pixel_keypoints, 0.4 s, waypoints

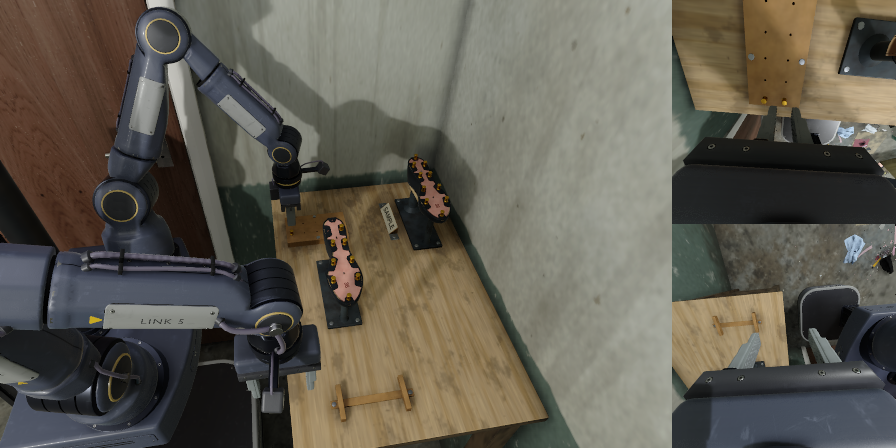R -80 242 659, -1 71 71, -99 10 -12, 70. L -116 -17 1128, -1 70 71, 16 70 -69, 20. Base. Camera 869, 1 -71 -71

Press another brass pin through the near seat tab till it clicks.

R440676500 L452457531456516529455499528 B500500500
